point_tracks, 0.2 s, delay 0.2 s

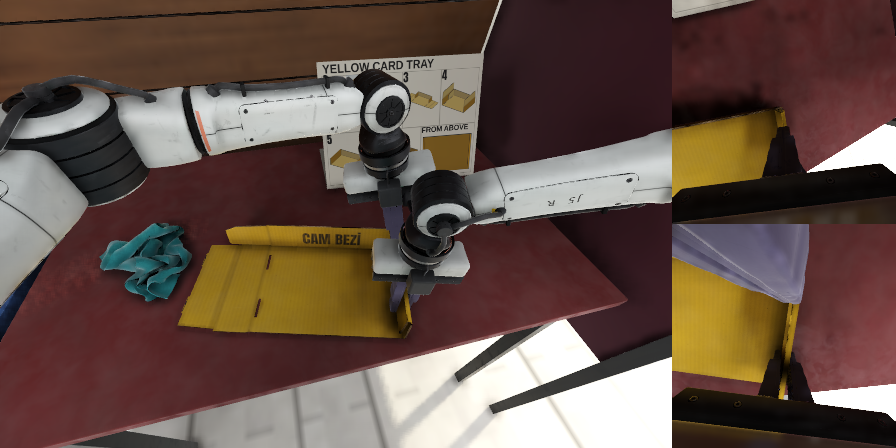R 118 148 508, 0 66 75, 100 3 -2, 11. L 113 22 515, 24 65 72, 97 -12 -22, 0. Base. Head 0 49. Camera 497, 0 -66 -75
0: (412.8, 267.9, 0.419)
1: (390.4, 302.4, 0.509)
2: (407.1, 303.0, 0.508)
10: (388.6, 187.0, 0.428)
11: (400.6, 234.0, 0.512)
12: (389.8, 235.2, 0.517)
base: (0.000, 0.000, 0.000)
head: (-0.001, 0.850)

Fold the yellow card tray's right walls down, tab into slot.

0: (412.7, 268.0, 0.419)
1: (390.6, 302.4, 0.509)
2: (406.8, 303.1, 0.508)
10: (388.3, 200.4, 0.449)
11: (400.0, 243.2, 0.534)
12: (389.4, 244.4, 0.538)
head: (-0.002, 0.848)
